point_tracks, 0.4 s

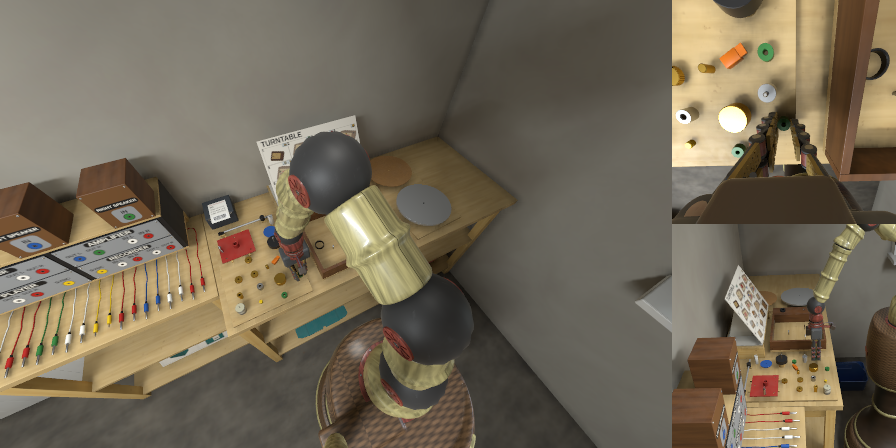R -138 186 935, 0 60 80, 89 -37 28, 20. Base. Camera 899, 0 -60 -80
0: (294.9, 256.2, 0.839)
1: (294.1, 273.7, 0.930)
2: (303.7, 269.4, 0.941)
base: (0.000, 0.000, 0.000)

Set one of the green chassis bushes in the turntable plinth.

0: (298.8, 243.4, 0.798)
1: (300.0, 261.9, 0.891)
2: (305.1, 259.7, 0.897)
